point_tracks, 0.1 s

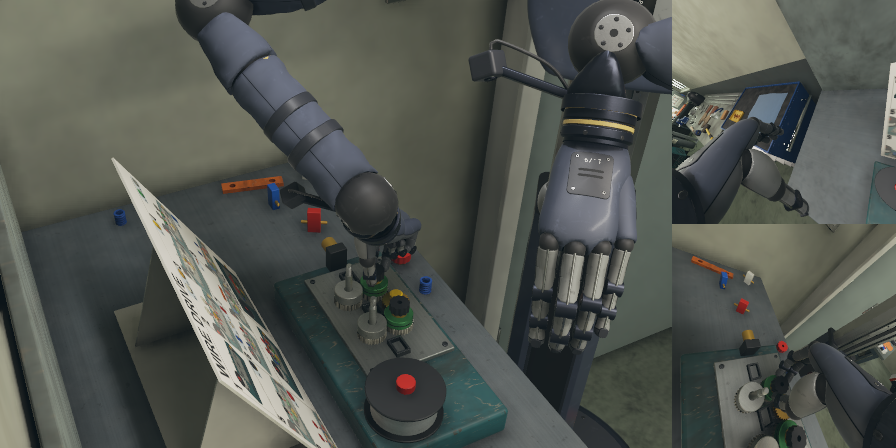R 55 64 1149, -1 78 62, 33 -59 74, 20, tips 15 29 124, 24 64 125, 6 64 125, -9 40 59, -21 40 54. L 192 59 733, 0 78 62, 26 -60 76, 96, tips 15 12 123, 21 -106 124, 4 -106 125, -13 -107 122, -28 -104 102. Camera 1739, 0 -78 -62
0: (377.4, 200.6, 1.074)
1: (369.8, 277.5, 1.134)
2: (378.3, 259.6, 1.164)
3: (0.015, 0.029, 0.124)
4: (0.024, 0.064, 0.125)
5: (0.006, 0.064, 0.125)
6: (-0.009, 0.040, 0.059)
7: (-0.021, 0.040, 0.054)
10: (572.6, 179.8, 0.659)
11: (551.7, 248.4, 0.777)
12: (543.8, 333.7, 0.689)
13: (0.015, 0.012, 0.123)
14: (0.021, -0.106, 0.124)
15: (0.004, -0.106, 0.125)
16: (-0.013, -0.107, 0.122)
17: (-0.028, -0.104, 0.102)

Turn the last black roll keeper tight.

0: (377.0, 200.1, 1.075)
1: (368.6, 272.7, 1.142)
2: (379.9, 263.6, 1.157)
3: (0.017, 0.047, 0.118)
4: (0.023, 0.055, 0.122)
5: (0.006, 0.057, 0.122)
6: (-0.010, 0.041, 0.057)
7: (-0.021, 0.041, 0.052)
10: (572.6, 179.1, 0.659)
11: (551.7, 247.9, 0.778)
12: (543.9, 333.0, 0.690)
